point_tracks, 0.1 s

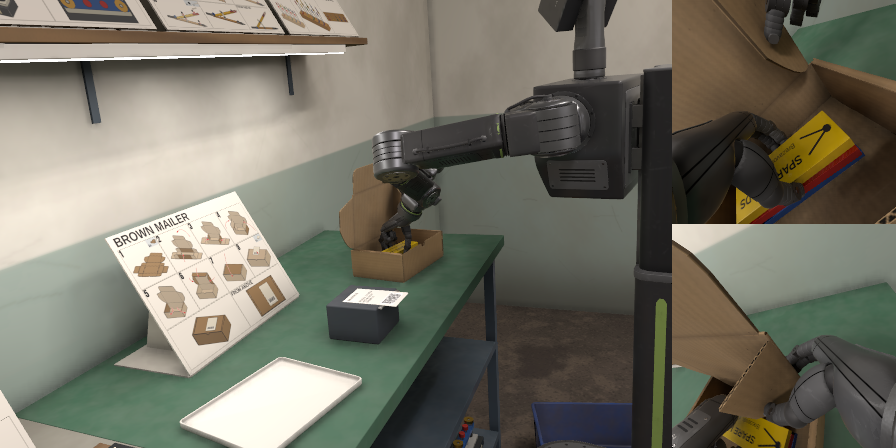R 165 -41 1709, -24 73 -63, -77 25 59, 35, tips 12 17 104, 20 64 105, 5 66 105, -8 34 55, -18 33 49. L 168 71 1639, 9 97 24, 78 8 -62, 39, tips 11 -14 104, 20 -65 105, 5 -65 105, -9 -36 47, -18 -35 42. Base. Camera 517, -9 -97 -24
0: (400.9, 179.3, 1.785)
1: (401.6, 205.9, 1.692)
2: (385.5, 211.1, 1.725)
3: (0.012, 0.017, 0.104)
4: (0.020, 0.064, 0.105)
5: (0.005, 0.066, 0.105)
6: (-0.008, 0.034, 0.055)
7: (-0.018, 0.033, 0.049)
10: (393.8, 206.2, 1.610)
11: (406.1, 250.5, 1.621)
12: (387.8, 248.1, 1.657)
13: (0.011, -0.014, 0.104)
14: (0.020, -0.065, 0.105)
15: (0.005, -0.065, 0.105)
16: (-0.009, -0.036, 0.047)
17: (-0.018, -0.035, 0.042)
base: (0.000, 0.000, 0.000)

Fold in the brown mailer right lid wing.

0: (398.2, 179.7, 1.782)
1: (393.5, 208.0, 1.700)
2: (387.7, 210.0, 1.712)
3: (0.015, 0.044, 0.096)
4: (0.019, 0.052, 0.103)
5: (0.005, 0.051, 0.101)
6: (-0.008, 0.034, 0.053)
7: (-0.017, 0.033, 0.048)
10: (394.0, 209.4, 1.612)
11: (404.0, 253.3, 1.628)
12: (390.5, 251.5, 1.655)
13: (0.015, -0.040, 0.098)
14: (0.019, -0.053, 0.103)
15: (0.005, -0.053, 0.102)
16: (-0.009, -0.036, 0.046)
base: (0.000, 0.000, 0.001)
